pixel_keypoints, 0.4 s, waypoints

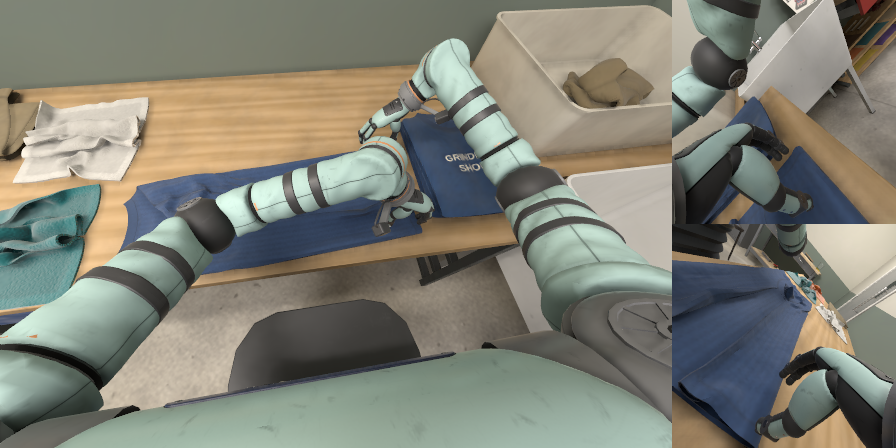R 110 -211 585, -3 42 91, -99 12 -9, 53, tips 13 7 104, 18 72 105, 4 72 105. L 153 -7 493, -3 42 91, -99 12 -8, 54, tips 13 -6 105, 18 -72 106, 4 -73 105. Base. Head -9 54. Camera 1290, 3 -42 -91

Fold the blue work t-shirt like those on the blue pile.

R549337539550392532526395533t500500500i500500500m500500500 L586463557549506546583499546t500500500i500500500m500500500 B500500500
